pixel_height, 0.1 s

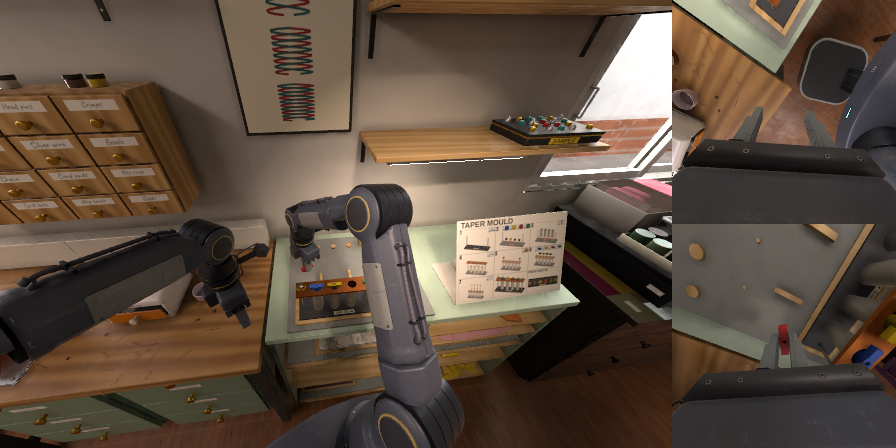R -101 616 521, 0 100 1, 61 1 -79, 14. L -224 494 282, 0 100 -1, 60 0 -80, 60. Base. Camera 737, 0 63 77, 100 0 0

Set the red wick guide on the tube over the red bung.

R318265151500522500494 L239310244 B500500500
